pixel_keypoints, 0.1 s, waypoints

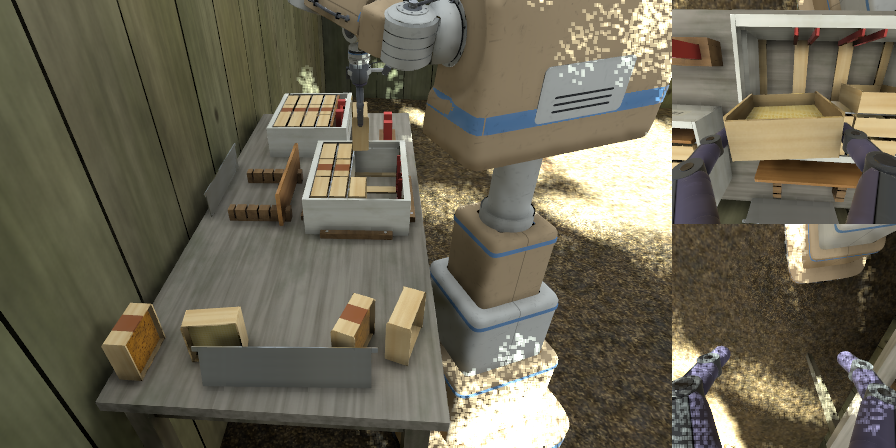R 610 -373 1320, 4 81 58, -99 12 -9, 111, tips 0 -64 146, 0 64 146. L 70 -329 1269, 5 78 63, -2 63 -78, 102, tips 0 61 147, 0 -58 147. Base. Camera 728, -4 -81 -58

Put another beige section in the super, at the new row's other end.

R706257500716315500678320500t500500500i500500500 L532269509532340514532317504t500485501i500522501 B500500500
